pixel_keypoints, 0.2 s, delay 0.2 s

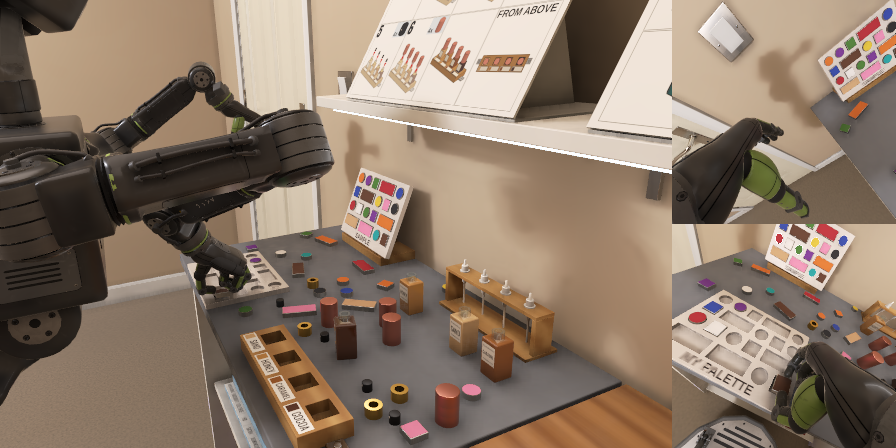R -221 136 1005, -15 88 46, 90 -6 42, 12, tips 17 28 107, 18 65 108, 6 45 63, -10 43 56, -22 42 51. L -220 -190 1360, 5 95 31, -91 17 -38, 96, tips 15 12 123, 21 -106 124, 4 -106 125, -13 -107 122, -28 -104 102. Base. Camera 448, -4 -95 -31

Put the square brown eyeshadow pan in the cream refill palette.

R390525504382605507392603502t500507497i501493497m500500500r500500500l500500500 L411321500 B500500500
